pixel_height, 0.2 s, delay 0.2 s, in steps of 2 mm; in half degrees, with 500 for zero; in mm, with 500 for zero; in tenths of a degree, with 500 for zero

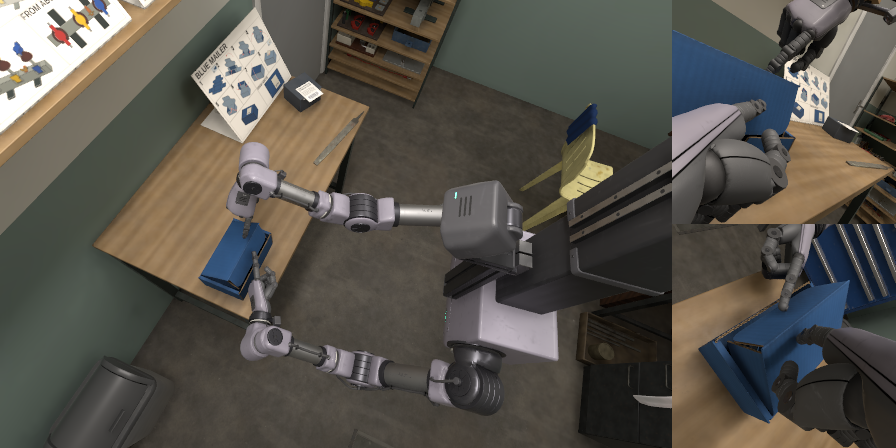R -178 935 483, -21 89 41, -19 37 -91, 0, tips 32 78 96, 30 137 103, 5 40 64, -11 37 58, -27 36 54. L -72 1036 300, 57 40 72, 71 20 -68, 0, tips 31 -83 87, 31 -146 94, 5 -40 64, -11 -38 59, -27 -36 54. Base. Camera 1940, 9 90 42, 99 -10 0

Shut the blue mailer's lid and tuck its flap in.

R246207499503494500500t501500500i501509490m500500500r500500500l500500500 L278273448504498503500i501496492m500500501r500500501l500500500 B500500500
